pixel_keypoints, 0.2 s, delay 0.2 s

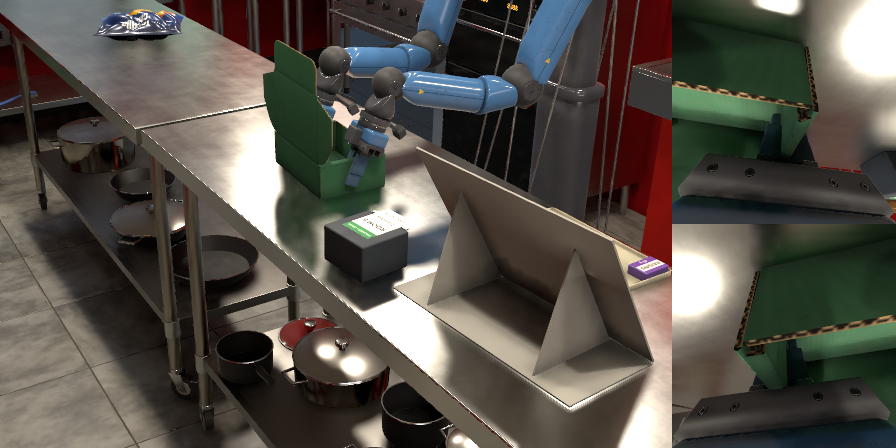R -82 -181 2184, -35 90 25, 45 40 -80, 13. L 30 -99 1988, -38 90 23, 45 39 -80, 12. Base. Camera 1801, 0 -90 -44

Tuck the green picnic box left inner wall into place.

R484324502463391500467396503 L532376506515453507509447505 B500500500
